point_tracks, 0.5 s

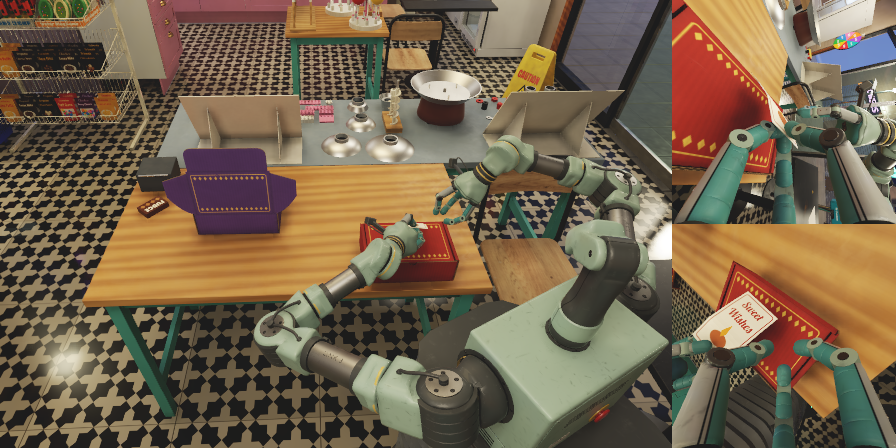R 305 -29 1266, -54 63 56, 84 36 41, 27, tips 0 -22 146, 19 10 146, -19 11 146. L 207 12 1202, 45 -29 85, -1 -95 -31, 0, tips 0 9 146, 5 -3 145, -6 -4 146. Base. Camera 985, 1 -74 -67
0: (472.3, 184.0, 1.199)
1: (436.1, 209.7, 1.256)
2: (448.5, 215.8, 1.275)
3: (0.000, -0.022, 0.146)
4: (0.019, 0.010, 0.146)
5: (-0.019, 0.011, 0.146)
10: (397.0, 241.5, 1.100)
11: (411.8, 223.8, 1.199)
12: (411.5, 230.8, 1.205)
13: (0.000, 0.009, 0.146)
14: (0.005, -0.003, 0.145)
15: (-0.006, -0.004, 0.146)
base: (0.000, 0.000, 0.000)

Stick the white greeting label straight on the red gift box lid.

0: (461.8, 183.6, 1.194)
1: (429.5, 211.7, 1.259)
2: (443.5, 216.5, 1.275)
4: (0.019, 0.011, 0.146)
5: (-0.019, 0.011, 0.147)
10: (399.2, 248.8, 1.115)
11: (410.6, 230.7, 1.218)
12: (410.5, 237.6, 1.223)
13: (0.000, -0.001, 0.141)
14: (-0.007, 0.004, 0.138)
15: (0.006, 0.004, 0.138)
